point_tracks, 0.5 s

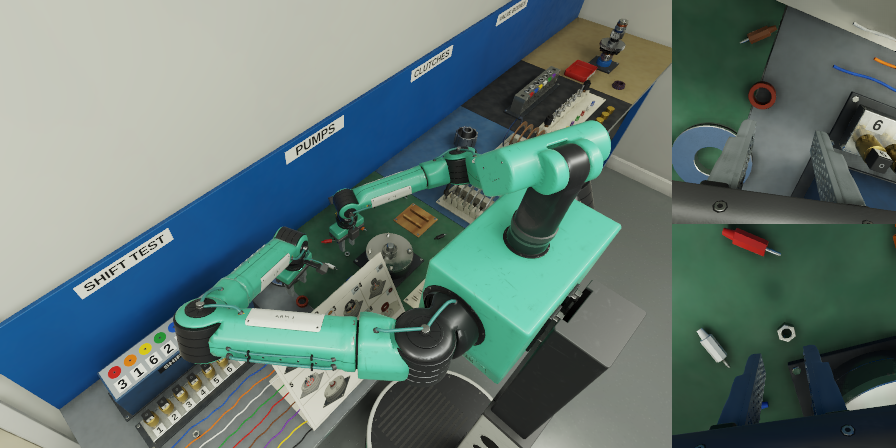R 38 70 1504, 3 63 77, 77 -51 39, 32. L -115 182 1299, 2 64 77, -56 64 -52, 45. Base. Camera 1273, -2 -64 -77
0: (345.7, 221.1, 1.412)
1: (340.2, 247.5, 1.494)
2: (351.7, 239.5, 1.515)
10: (292.4, 261.2, 1.207)
11: (289.2, 292.4, 1.282)
12: (302.7, 276.6, 1.316)
base: (0.000, 0.000, 0.000)

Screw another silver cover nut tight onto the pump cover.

0: (344.8, 223.0, 1.419)
1: (339.4, 249.2, 1.501)
2: (350.6, 241.1, 1.522)
10: (292.6, 261.1, 1.207)
11: (289.5, 292.3, 1.282)
12: (302.9, 276.5, 1.316)
